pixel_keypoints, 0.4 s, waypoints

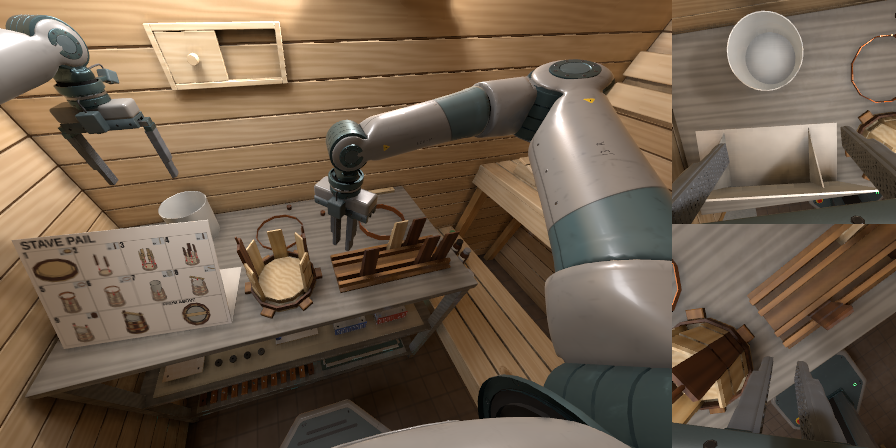R 18 46 577, -1 71 70, 85 38 -37, 26. L -484 -123 562, 0 71 70, 97 -17 17, 128. Base. Camera 1509, 0 -71 -71

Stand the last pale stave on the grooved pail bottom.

R556440627544485617553500600 L274353500339420500274431500 B500500500
